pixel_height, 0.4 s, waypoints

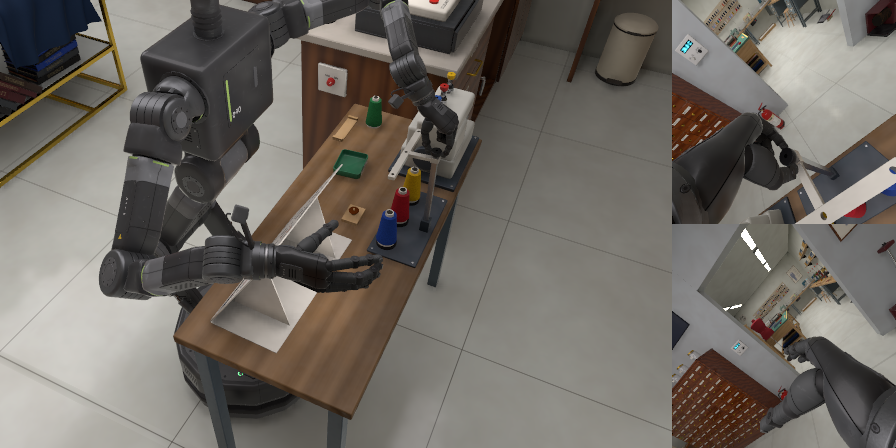R 52 754 696, 79 7 61, 61 -6 -79, 96, tips 15 -12 123, 21 106 124, 4 106 125, -13 107 122, -28 104 102. L 286 948 1203, 4 100 -1, -86 4 51, 14, tips 17 -26 124, 15 -66 126, 7 -45 68, -10 -42 61, -21 -41 55. Base. Camera 1240, 2 71 70, 100 -3 0

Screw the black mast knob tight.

R352242487500500500500 L436150292500500501486t496489498i503512497m500500501r500500501l500500500 B500500500
